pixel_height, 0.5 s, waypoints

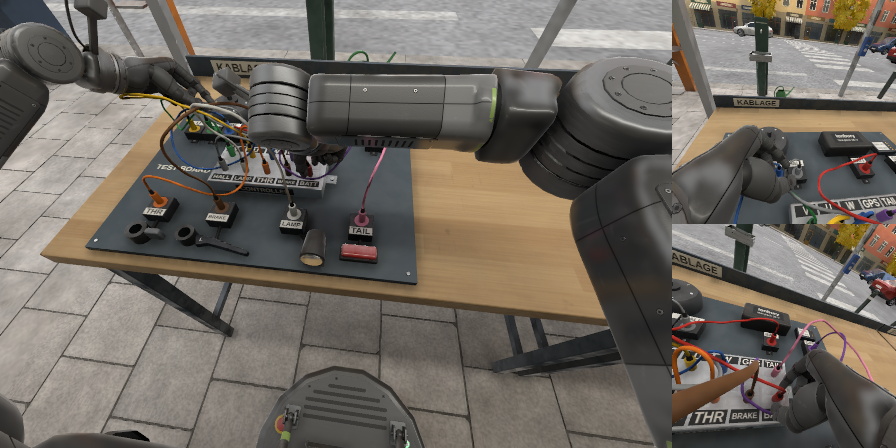R -56 346 378, -19 97 12, 52 0 85, 11, tips 15 29 124, 15 65 126, 6 43 74, -10 40 66, -21 39 60. L -268 288 503, 66 75 5, 7 0 -100, 2, tips 15 -34 125, 16 -59 125, 6 -44 74, -10 -40 66, -21 -39 59. Base. Camera 418, -1 82 57, 100 2 0

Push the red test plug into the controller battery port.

R308165074500500500492t500504500i501493499m500500500r500500501l500500500 L205102130500500500501t500500500i500500500m500500500r500501500l499500500 B500500500
